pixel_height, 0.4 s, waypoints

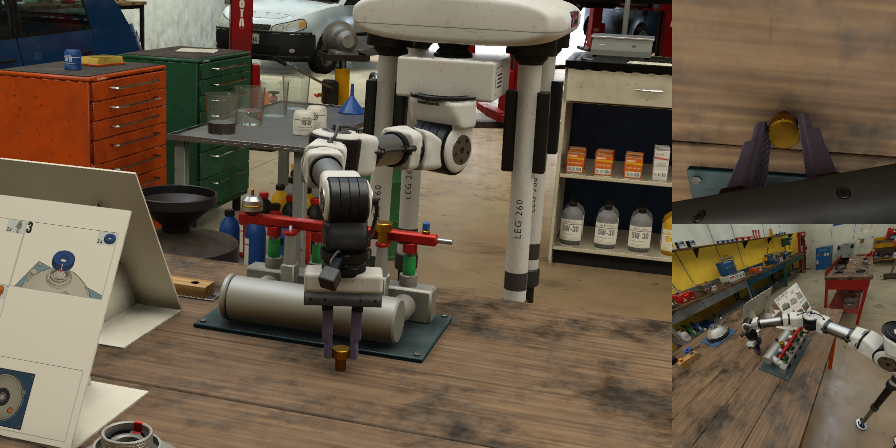R 28 543 1405, 1 100 -1, -100 1 1, 27. Base. Camera 575, 1 24 97, 100 -4 0

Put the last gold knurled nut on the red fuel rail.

R341331059500489500474 B500500500
